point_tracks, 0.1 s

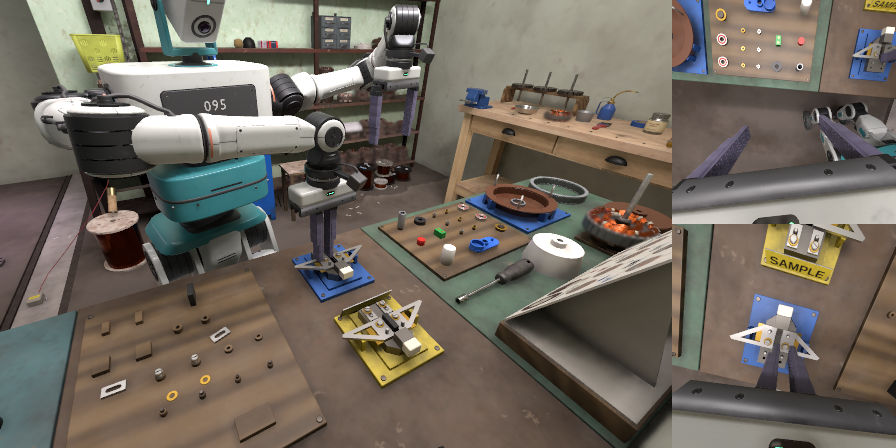R -27 62 671, -2 85 52, -81 29 -51, 16. L 148 -241 839, -2 85 52, -74 34 -59, 128. Base. Camera 444, 2 -85 -52
0: (322.4, 202.4, 0.609)
1: (329.1, 248.7, 0.680)
2: (315.5, 254.3, 0.662)
10: (395.2, 86.2, 0.777)
11: (371.5, 138.9, 0.795)
12: (406.0, 129.8, 0.882)
base: (0.000, 0.000, 0.000)

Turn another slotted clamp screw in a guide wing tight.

0: (321.5, 203.0, 0.606)
1: (325.4, 247.9, 0.682)
2: (317.6, 256.7, 0.655)
10: (395.1, 86.2, 0.777)
11: (371.4, 138.9, 0.795)
12: (406.0, 129.8, 0.882)
